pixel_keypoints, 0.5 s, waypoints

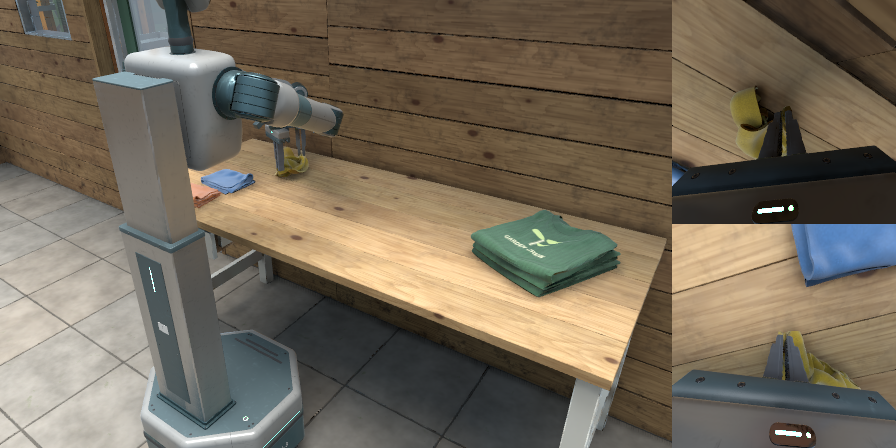R -223 -228 2128, 3 88 47, -51 -39 77, 5. L -148 -306 2272, 2 88 47, 100 -4 2, 8. Base. Camera 1648, -3 -88 -47

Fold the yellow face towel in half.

R449353476455399476448397477 L464334484467375484464375483 B500500500
